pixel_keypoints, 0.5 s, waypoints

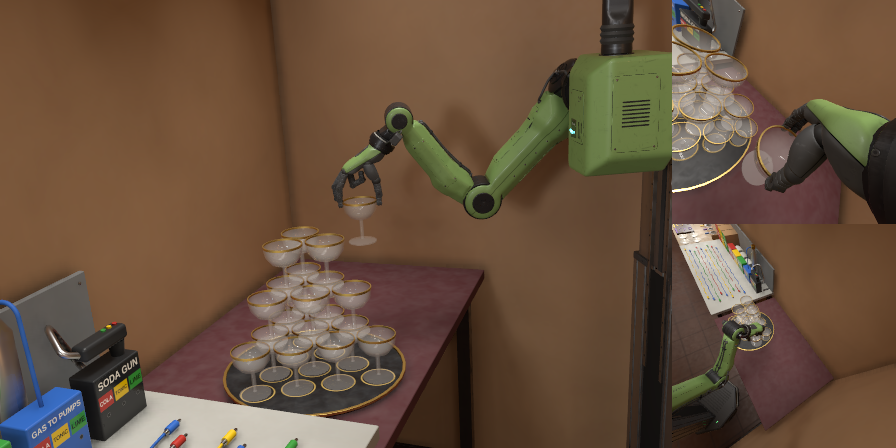R 58 -57 1744, 8 96 28, -99 3 16, 77, tips 15 1 125, 24 92 126, 6 94 125, -10 43 56. Base. Camera 774, -8 -96 -28

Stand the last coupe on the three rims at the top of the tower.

R499357434520432443485437428t499515501i499492501m500492500r500500500 B500500500
